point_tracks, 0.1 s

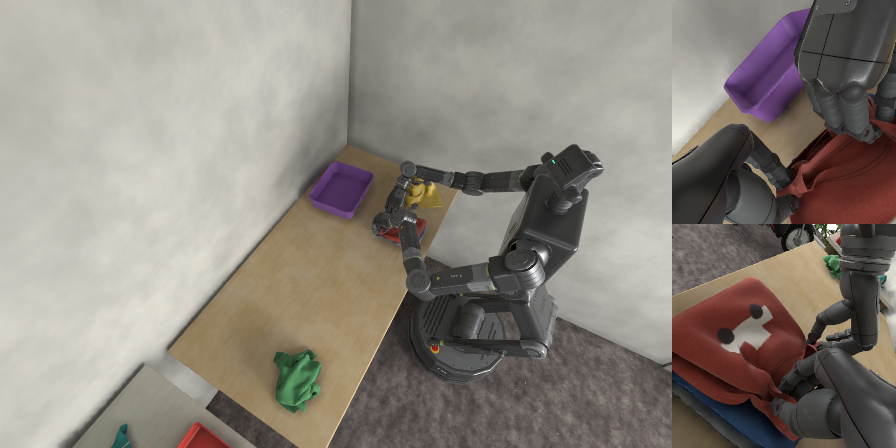R 293 -57 1692, -3 58 81, -42 73 -54, 0, tips 20 51 122, 20 68 125, 4 61 126, -13 59 121, -27 61 109. L 213 23 1631, -3 59 81, 73 57 -39, 0, tips 13 -32 124, 20 -46 124, 7 -48 127, -12 -47 122, -28 -49 109. Base. Camera 1383, 0 -60 -80
0: (400.0, 195.2, 1.595)
1: (396.1, 209.8, 1.697)
2: (394.7, 212.7, 1.687)
3: (0.020, 0.051, 0.122)
4: (0.020, 0.068, 0.125)
5: (0.004, 0.061, 0.126)
6: (-0.013, 0.059, 0.121)
7: (-0.027, 0.061, 0.109)
10: (384.3, 212.2, 1.535)
11: (382.3, 229.2, 1.628)
12: (378.9, 226.7, 1.635)
13: (0.013, -0.032, 0.124)
14: (0.020, -0.046, 0.124)
15: (0.007, -0.048, 0.127)
16: (-0.012, -0.047, 0.122)
17: (-0.028, -0.049, 0.109)
base: (0.000, 0.000, 0.000)

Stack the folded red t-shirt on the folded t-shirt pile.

0: (399.8, 195.0, 1.596)
1: (395.9, 209.6, 1.698)
2: (394.5, 212.5, 1.688)
3: (0.019, 0.073, 0.109)
4: (0.021, 0.053, 0.120)
5: (0.005, 0.049, 0.121)
7: (-0.027, 0.062, 0.109)
10: (384.2, 212.5, 1.535)
11: (382.1, 229.4, 1.628)
12: (378.8, 227.0, 1.636)
13: (0.019, -0.063, 0.112)
14: (0.019, -0.030, 0.116)
15: (0.005, -0.038, 0.121)
16: (-0.012, -0.048, 0.122)
17: (-0.028, -0.050, 0.109)
